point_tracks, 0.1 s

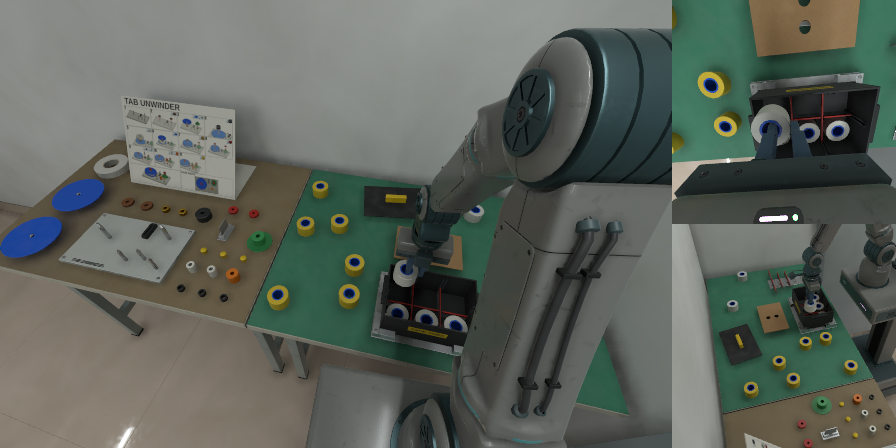R 188 108 724, 0 64 76, 97 18 -15, 19. Base. Camera 1570, 0 -65 -76
0: (425.7, 238.0, 0.632)
1: (406.0, 267.0, 0.727)
2: (422.3, 270.2, 0.721)
base: (0.000, 0.000, 0.000)

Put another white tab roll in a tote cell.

0: (425.1, 239.8, 0.637)
1: (405.7, 268.4, 0.731)
2: (421.5, 271.5, 0.726)
